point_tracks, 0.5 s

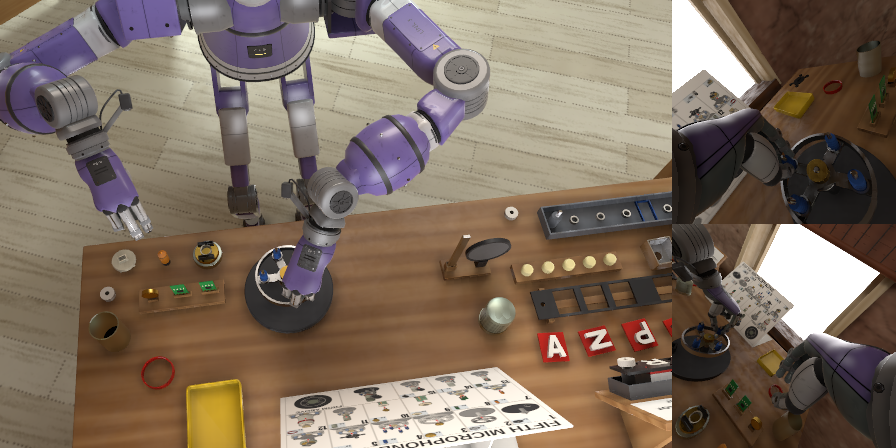R -336 -5 1013, 8 62 78, 48 67 -57, 22, tips 15 28 124, 24 65 125, 6 65 125, -10 40 66. L -70 122 1106, -7 49 87, 35 -80 48, 4, tips 15 -35 124, 24 -56 126, 6 -52 125, -10 -43 56. Base. Camera 1147, 3 -46 -89
0: (110.9, 171.9, 0.919)
1: (133.7, 212.1, 1.025)
2: (140.8, 228.5, 1.001)
3: (0.015, 0.028, 0.124)
4: (0.024, 0.065, 0.125)
5: (0.006, 0.065, 0.125)
6: (-0.010, 0.040, 0.066)
10: (298.6, 260.9, 1.002)
11: (299.8, 283.5, 1.112)
12: (295.0, 294.5, 1.101)
13: (0.015, -0.035, 0.124)
14: (0.024, -0.056, 0.126)
15: (0.006, -0.052, 0.125)
16: (-0.010, -0.043, 0.056)
base: (0.000, 0.000, 0.000)

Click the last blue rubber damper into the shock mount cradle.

0: (110.9, 172.0, 0.919)
1: (130.2, 204.0, 1.037)
2: (144.6, 237.5, 0.988)
3: (0.015, -0.011, 0.123)
4: (0.018, 0.105, 0.124)
5: (0.006, 0.044, 0.079)
6: (-0.010, 0.040, 0.065)
10: (298.6, 261.1, 1.002)
11: (299.4, 284.5, 1.112)
12: (295.3, 293.7, 1.102)
13: (0.016, -0.047, 0.120)
14: (0.022, -0.045, 0.122)
15: (0.006, -0.051, 0.124)
